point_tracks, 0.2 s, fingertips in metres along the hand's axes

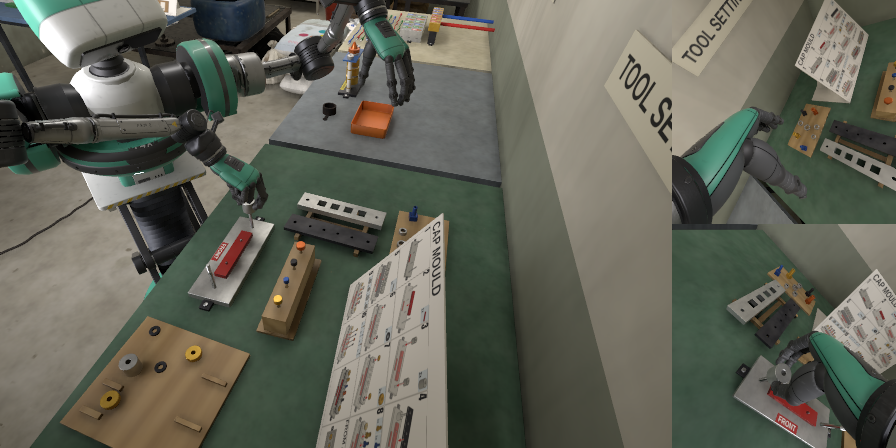R -214 -54 904, -5 73 68, 98 15 -9, 24, tips 15 26 124, 24 65 125, 7 66 126, -10 43 56, -22 42 51. L 95 -297 817, -4 72 69, -60 -57 56, 96, tips 15 12 123, 21 -106 124, 4 -106 125, -13 -107 122, -28 -104 102. Base. Camera 702, 4 -72 -70
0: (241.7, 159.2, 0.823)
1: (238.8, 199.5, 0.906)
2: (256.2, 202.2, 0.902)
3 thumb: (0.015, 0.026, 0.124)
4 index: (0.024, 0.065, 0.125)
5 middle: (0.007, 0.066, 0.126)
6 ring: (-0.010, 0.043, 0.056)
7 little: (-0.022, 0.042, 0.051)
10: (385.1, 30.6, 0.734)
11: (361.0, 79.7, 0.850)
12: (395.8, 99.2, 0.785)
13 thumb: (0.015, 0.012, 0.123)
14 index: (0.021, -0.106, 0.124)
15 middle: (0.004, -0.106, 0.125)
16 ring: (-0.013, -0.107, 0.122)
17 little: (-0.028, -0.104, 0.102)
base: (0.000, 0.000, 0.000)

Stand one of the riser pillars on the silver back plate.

0: (243.1, 167.7, 0.838)
1: (243.2, 206.9, 0.921)
2: (254.4, 208.7, 0.919)
3 thumb: (0.017, 0.042, 0.120)
4 index: (0.023, 0.057, 0.123)
5 middle: (0.006, 0.058, 0.123)
7 little: (-0.021, 0.041, 0.052)
10: (385.1, 30.7, 0.734)
11: (361.0, 79.9, 0.850)
12: (395.9, 99.4, 0.785)
